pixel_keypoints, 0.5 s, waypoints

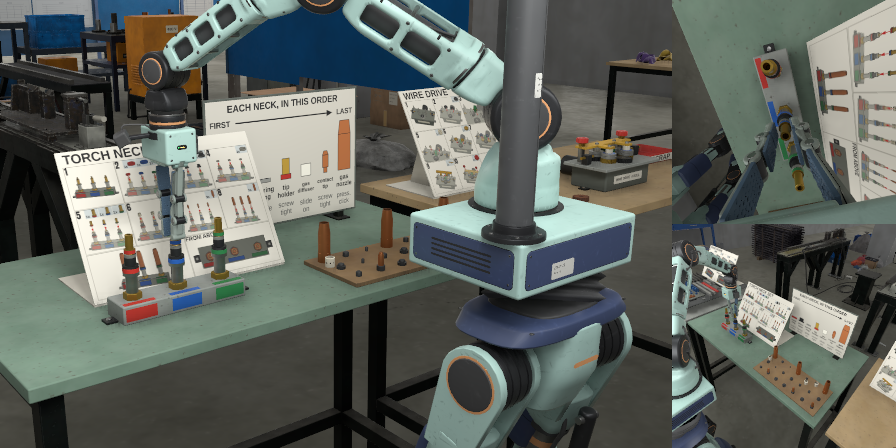R -295 4 1551, 0 96 28, -63 -22 74, 22. Base. Camera 586, 0 -96 -28

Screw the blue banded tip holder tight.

R334405501349502513326502489 B500500500
